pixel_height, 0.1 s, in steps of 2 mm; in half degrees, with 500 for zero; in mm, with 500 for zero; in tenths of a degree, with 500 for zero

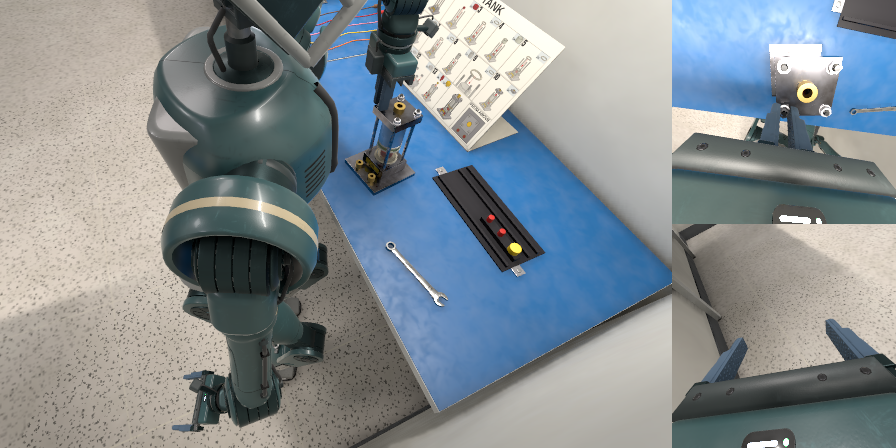R -315 1090 123, -82 57 0, 1 0 100, 110. L 136 475 621, 0 100 0, 35 0 -94, 12. Base. Camera 1568, 7 84 55, 100 -9 0

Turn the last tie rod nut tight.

R183401239 L381100547500557500496 B500500500
